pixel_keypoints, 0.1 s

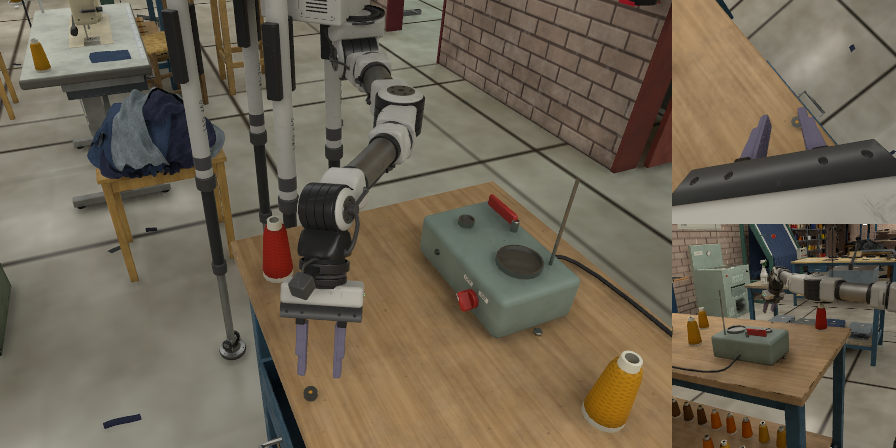R -23 199 733, -5 99 11, -100 -6 7, 38. Camera 671, 0 -80 -59

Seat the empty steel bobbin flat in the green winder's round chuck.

R481600521496725521456720521
